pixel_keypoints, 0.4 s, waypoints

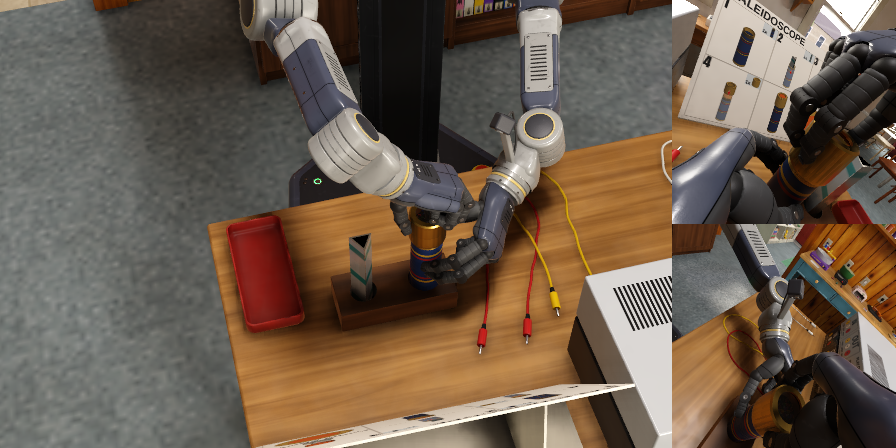R 123 -4 1445, 4 62 78, 95 -26 16, 42, tips 15 18 124, 24 75 125, 6 75 125, -10 43 56, -22 42 51. L 128 41 1502, -89 41 20, -22 -77 61, 36, tips 15 -21 124, 23 -71 126, 6 -72 125, -10 -43 56, -22 -42 51. Base. Camera 1311, -4 -62 -79

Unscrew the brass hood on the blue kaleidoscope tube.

R594405500575504499606483501t502535489i498481496m500481494r500500500l500500500 L669490500587525497595559503t502465488i499518495m499519493r500501500l500500500 B500500500
